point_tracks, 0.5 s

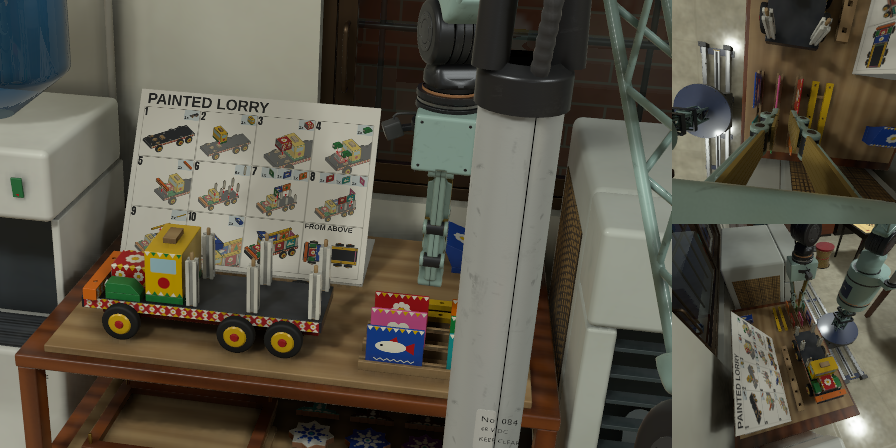R 137 59 1406, -6 91 41, 16 -40 90, 20. Camera 756, 4 -92 -40
0: (439.2, 186.9, 1.356)
1: (429.8, 270.7, 1.388)
2: (431.7, 258.4, 1.424)

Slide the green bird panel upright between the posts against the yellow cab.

0: (486.3, 214.9, 1.343)
1: (477.1, 299.2, 1.373)
2: (477.8, 286.2, 1.409)
